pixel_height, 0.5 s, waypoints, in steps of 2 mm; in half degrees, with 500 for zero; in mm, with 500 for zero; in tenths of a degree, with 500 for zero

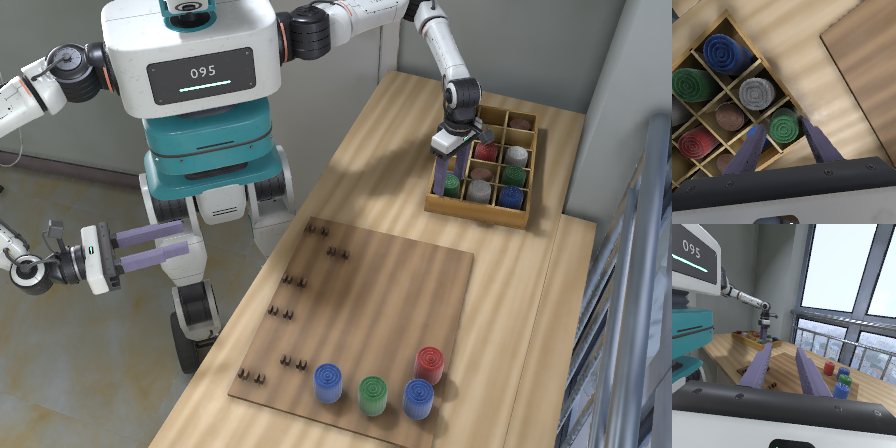R -291 895 800, 94 0 34, 34 0 -94, 44. L 272 1085 1152, 0 100 0, -71 0 -71, 67. Base. Camera 1935, 0 73 68, 100 0 0

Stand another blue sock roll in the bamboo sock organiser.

R178237520 L447174442500500500500 B500500500
